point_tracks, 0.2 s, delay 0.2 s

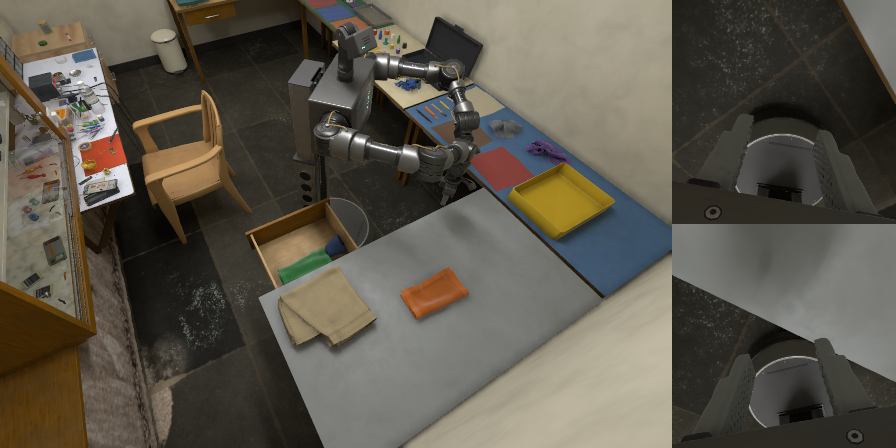R 499 -121 1486, -1 56 83, -35 77 -53, 48. L 559 -269 1589, 0 56 83, -36 77 -52, 49. Base. Camera 2038, 1 -56 -83
0: (451.5, 179.1, 1.387)
1: (444.8, 191.4, 1.504)
2: (442.2, 202.2, 1.468)
10: (456.4, 150.0, 1.490)
11: (447.5, 173.1, 1.571)
12: (449.9, 163.5, 1.607)
base: (0.000, 0.000, 0.000)

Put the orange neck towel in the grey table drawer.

0: (451.6, 179.7, 1.386)
1: (444.9, 191.9, 1.504)
2: (442.3, 202.8, 1.468)
10: (456.6, 150.4, 1.488)
11: (447.7, 173.4, 1.570)
12: (450.1, 163.8, 1.606)
base: (0.058, -0.006, -0.225)
